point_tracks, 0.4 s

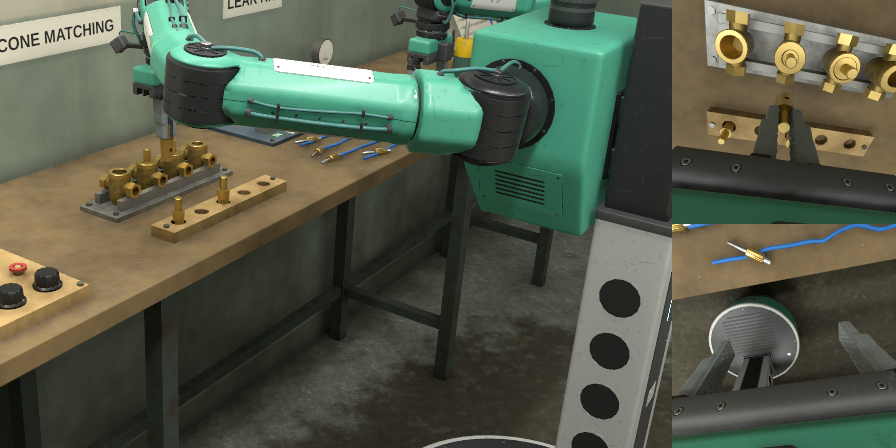R 188 -272 1954, -6 92 39, 54 -31 79, 110. L -301 -166 1655, -5 92 39, 54 -31 78, 12. Base. Camera 659, 6 -92 -40
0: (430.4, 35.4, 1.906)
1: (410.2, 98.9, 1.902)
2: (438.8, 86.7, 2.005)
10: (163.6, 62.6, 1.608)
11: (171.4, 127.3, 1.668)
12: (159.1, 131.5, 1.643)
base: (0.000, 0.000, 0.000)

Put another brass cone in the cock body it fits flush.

10: (117.8, 63.3, 1.577)
11: (124.6, 130.0, 1.632)
12: (116.3, 132.7, 1.616)
